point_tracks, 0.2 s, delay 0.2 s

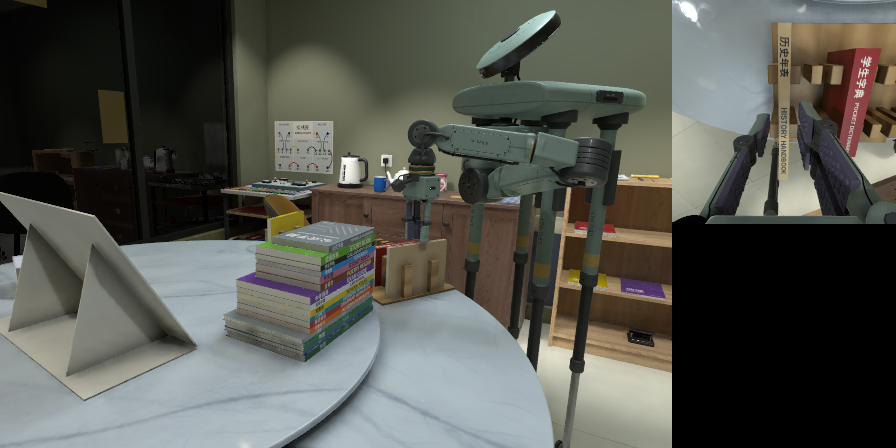R 208 25 1071, -1 98 21, -48 -19 86, 30. Base. Camera 379, 1 -98 -21
0: (420.0, 185.3, 1.046)
1: (424.2, 234.9, 1.050)
2: (411.3, 230.9, 1.092)
base: (0.000, 0.000, 0.000)

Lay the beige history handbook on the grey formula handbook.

0: (419.4, 196.0, 1.052)
1: (423.5, 245.3, 1.055)
2: (410.7, 240.8, 1.098)
